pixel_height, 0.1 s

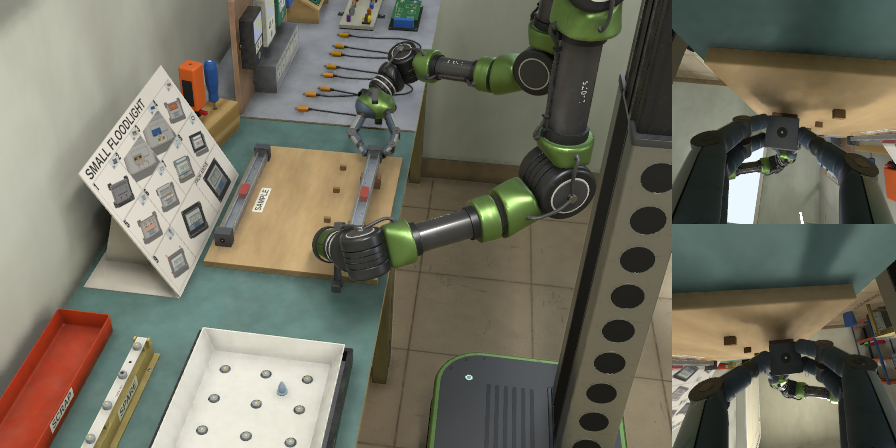R 83 1008 1622, -3 56 -82, 100 -3 -6, 25, tips 0 -21 143, 12 20 144, -12 23 146. L 24 1006 1285, 21 57 79, -97 3 24, 27, tips 0 20 143, 12 -23 146, -12 -23 146. Base. Camera 1062, 0 60 80, 100 0 0

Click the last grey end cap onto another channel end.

R374152053498501500485t500527487i500478494m500475490 L352240054501501499485t500471487i500526491m500526491 B500500500
